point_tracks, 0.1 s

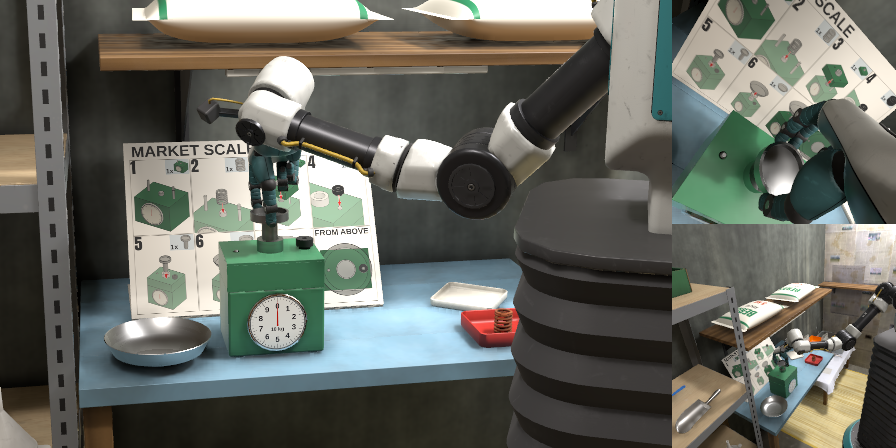R -104 -18 1678, 3 97 24, -21 -23 95, 52, tips 14 11 125, 24 77 125, 6 79 125, -10 42 56, -22 42 51. Base. Camera 620, 1 -97 -26
0: (262.1, 131.8, 1.649)
1: (269.4, 216.3, 1.643)
2: (262.3, 206.1, 1.712)
3: (0.014, 0.011, 0.125)
4: (0.024, 0.077, 0.125)
5: (0.006, 0.079, 0.125)
6: (-0.010, 0.042, 0.056)
7: (-0.022, 0.042, 0.051)
base: (0.000, 0.000, 0.000)

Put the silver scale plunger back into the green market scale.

0: (262.2, 132.1, 1.649)
1: (269.8, 217.1, 1.641)
2: (262.2, 206.0, 1.714)
3: (0.014, 0.008, 0.125)
4: (0.024, 0.081, 0.125)
5: (0.006, 0.083, 0.125)
6: (-0.011, 0.043, 0.056)
